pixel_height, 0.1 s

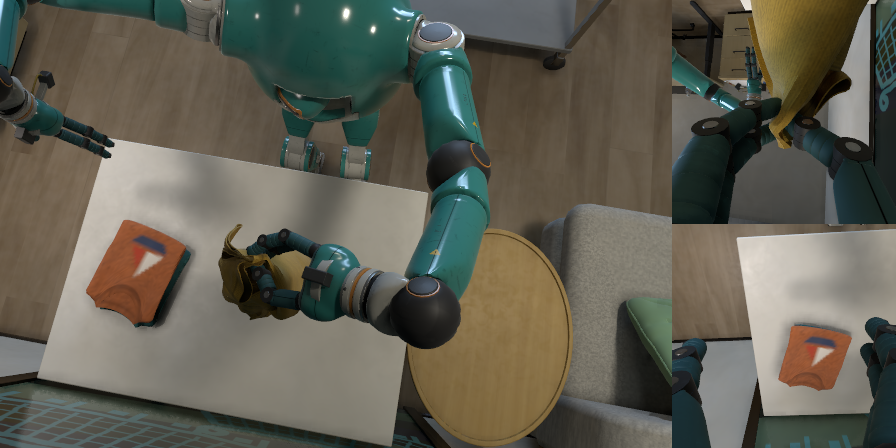R -525 876 352, 0 100 0, 99 0 -17, 126, tips 0 -75 146, 12 74 147, -12 74 147. L -102 619 82, -81 51 29, -33 1 -94, 0, tips 0 6 147, 12 -8 147, -12 -9 147. Base. Camera 1179, -1 98 21, 100 1 0

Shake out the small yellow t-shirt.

R068141303 L257267565500500500500t500466476i500527485m500527485 B500500500
